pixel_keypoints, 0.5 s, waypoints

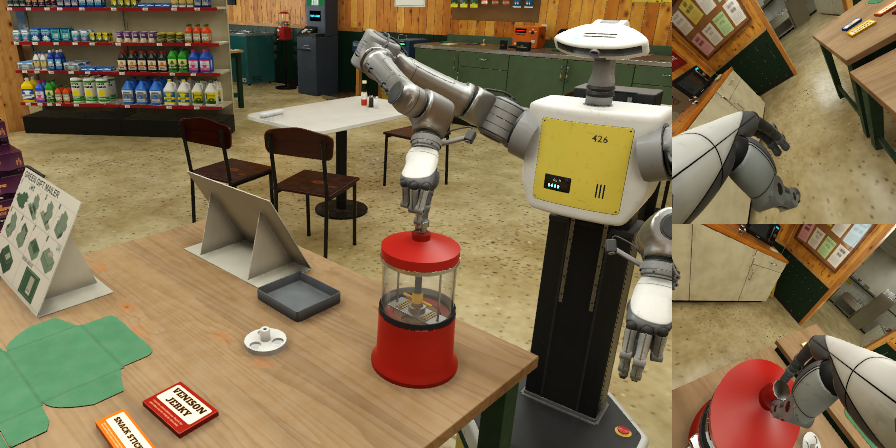R 180 -10 1207, 0 93 38, -39 35 -85, 16, tips 15 29 134, 16 74 136, 7 48 68, -11 47 60. L 512 236 994, 1 93 37, 49 -32 81, 56, tips 13 -15 134, 26 -87 135, 7 -87 135, -11 -43 72. Base. Camera 794, 0 -93 -37

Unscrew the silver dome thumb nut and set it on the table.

R587410499594490488575492509t499495500i500505500m500499506r500498505 L807611500795684502791721497t500500500i500500500m500500500r500499500
